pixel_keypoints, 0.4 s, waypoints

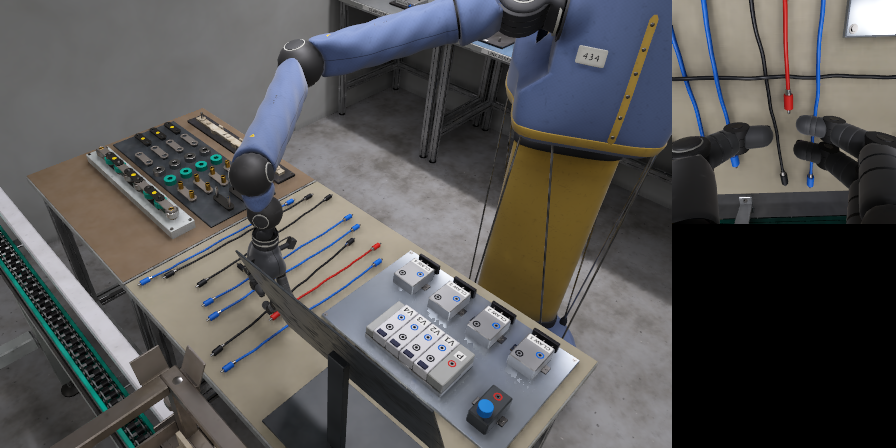R -169 184 1343, -6 80 60, 62 50 -60, 22, tips 0 -23 159, 15 22 160, -15 22 160. Base. Camera 1087, 2 -76 -65

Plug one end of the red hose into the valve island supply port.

R443574539439620535448632540t500500500i500500500m500500500 B500500500
